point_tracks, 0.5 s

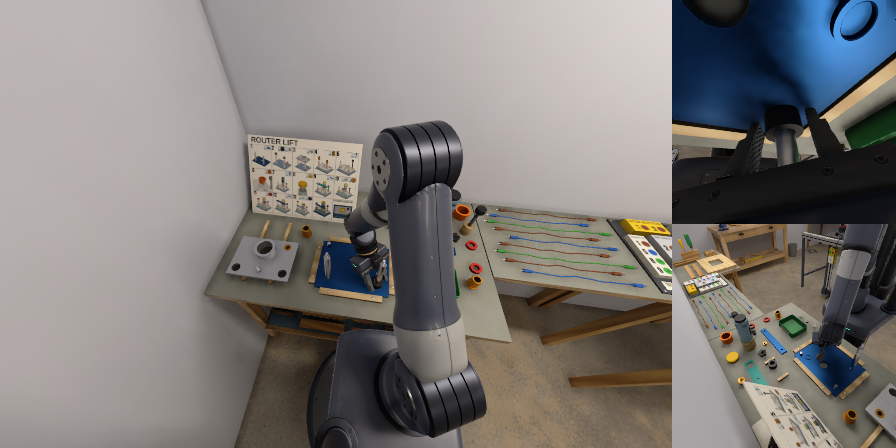R 133 187 721, 31 85 42, 79 -48 38, 49. Base. Head 9 52. Camera 707, 0 -62 -79
0: (367.0, 251.1, 0.671)
1: (368.5, 287.2, 0.708)
2: (384.1, 274.9, 0.734)
base: (0.000, 0.000, 0.000)
head: (0.150, 0.907)

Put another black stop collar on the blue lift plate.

0: (364.4, 238.5, 0.658)
1: (365.3, 276.9, 0.693)
2: (383.0, 262.5, 0.724)
head: (0.148, 0.906)
